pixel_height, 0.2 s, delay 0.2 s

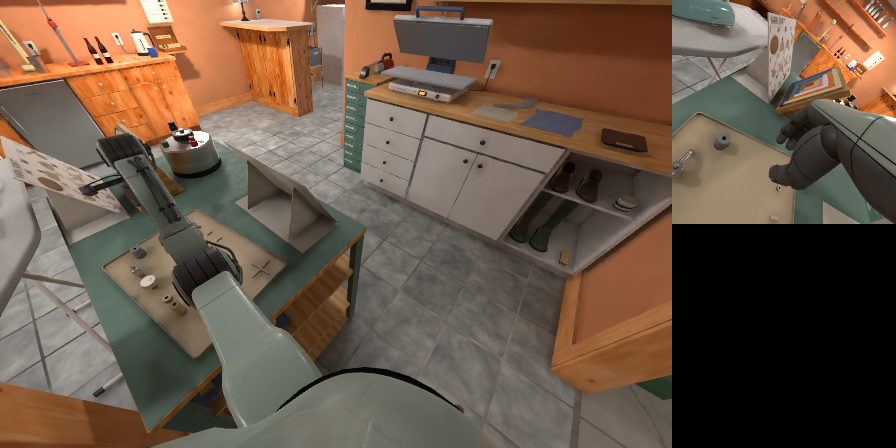R -574 473 540, -2 100 2, -75 -3 66, 38, tips 20 28 149, 31 84 150, 8 85 150, -13 48 79. Base. Head 21 45. Camera 637, 0 71 71, 100 0 0

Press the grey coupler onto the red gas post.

R132230108500500500499t500500500m500500500r500500500 B500500500
